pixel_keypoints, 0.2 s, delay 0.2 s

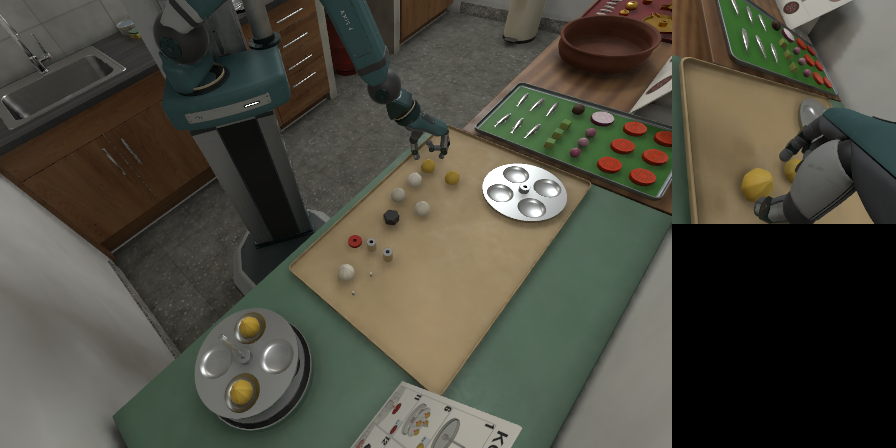R 249 -184 917, 13 66 74, 99 -1 -16, 31, tips 15 15 124, 16 79 125, 6 44 74. Camera 705, -14 -60 -79

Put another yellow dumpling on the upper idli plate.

R594349524580406522602405520t500499500i500501500m500500500
